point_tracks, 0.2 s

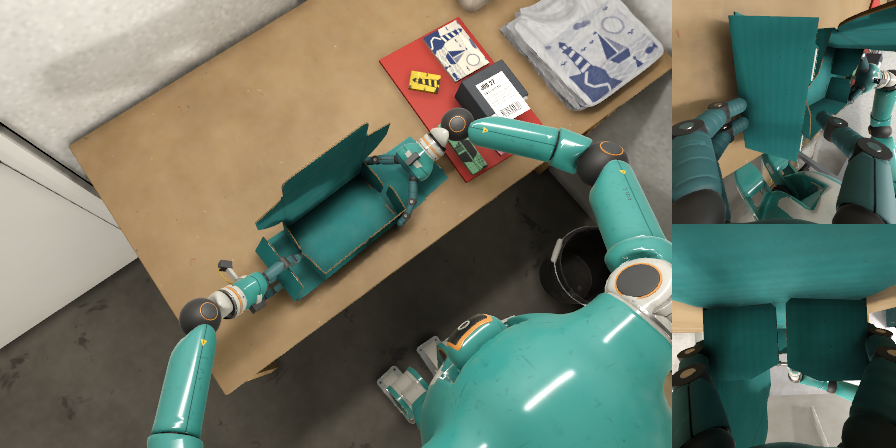R 95 -69 1123, -72 63 29, 60 78 -20, 126, tips 0 -85 139, 12 83 141, -12 88 137. L -109 101 1039, 56 -28 78, 53 -61 -59, 77, tips 0 45 145, 12 -49 146, -12 -49 146. Base. Camera 1112, 0 -25 -97
0: (416.0, 158.7, 1.089)
1: (356.9, 169.4, 1.138)
2: (395.7, 217.8, 1.109)
3: (0.000, -0.085, 0.139)
4: (0.012, 0.083, 0.141)
5: (-0.012, 0.088, 0.137)
10: (244.9, 292.1, 0.946)
11: (295.1, 257.5, 1.011)
12: (274.0, 282.2, 1.068)
13: (0.000, 0.045, 0.145)
14: (0.012, -0.049, 0.146)
15: (-0.012, -0.049, 0.146)
base: (0.000, 0.000, 0.000)

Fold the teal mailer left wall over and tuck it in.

0: (415.1, 159.9, 1.090)
1: (356.1, 170.5, 1.139)
2: (394.8, 218.8, 1.110)
3: (0.000, -0.066, 0.147)
4: (0.012, 0.060, 0.149)
5: (-0.012, 0.080, 0.141)
10: (249.9, 284.7, 0.931)
11: (300.2, 251.2, 0.996)
12: (280.7, 274.2, 1.050)
14: (0.012, -0.040, 0.146)
15: (-0.012, -0.040, 0.146)
